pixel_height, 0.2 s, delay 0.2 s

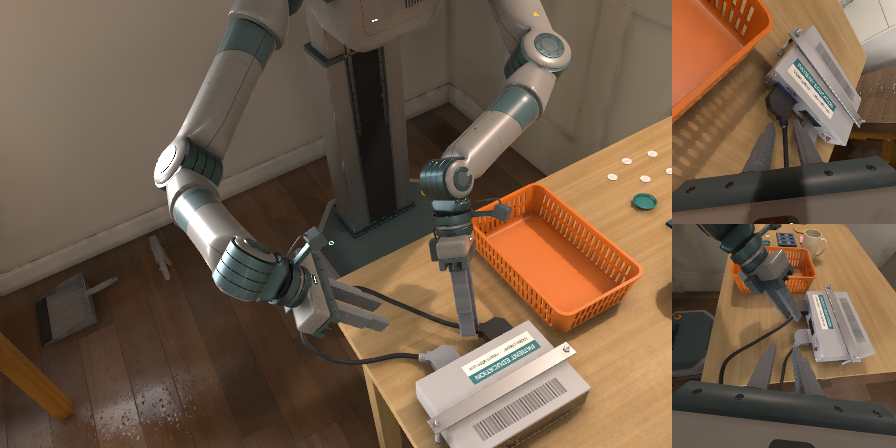R -47 788 539, 64 75 17, 26 0 -97, 30. L 110 879 564, 7 80 -59, -24 -56 -79, 33. Camera 914, -10 72 69, 99 14 0

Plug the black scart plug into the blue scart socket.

R375313126 L465306064500500500500
